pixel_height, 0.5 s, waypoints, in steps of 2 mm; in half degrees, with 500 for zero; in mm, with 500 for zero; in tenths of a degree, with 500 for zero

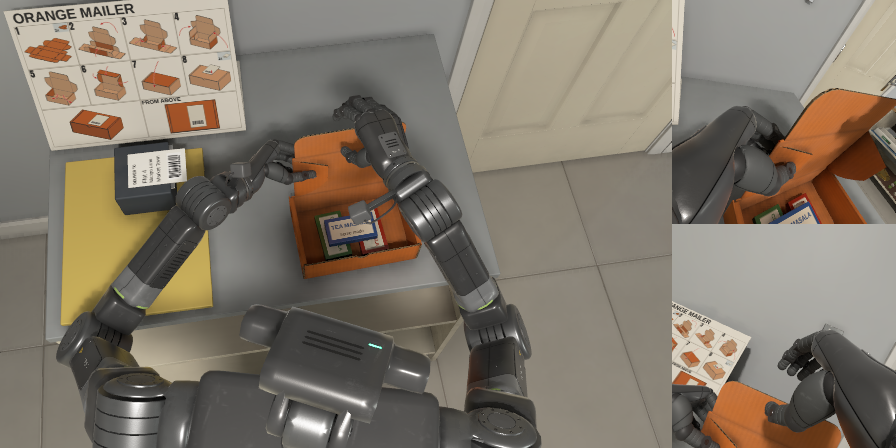R 36 922 585, -46 72 52, -17 -64 75, 43, tips 15 18 124, 21 75 125, 4 76 125, -13 76 122, -28 78 110. L -22 1073 602, 89 46 3, 4 0 -100, 3, tips 15 -39 123, 21 -57 125, 5 -56 124, -12 -57 120, -28 -54 109. Base. Camera 2048, 2 91 42, 100 -2 0

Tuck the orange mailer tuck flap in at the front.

R331106552500501500499t500501500m500500500r500500499l500500500 L309169485499500501497t498480492i499513495m500508496r500500500l500500500 B500500500
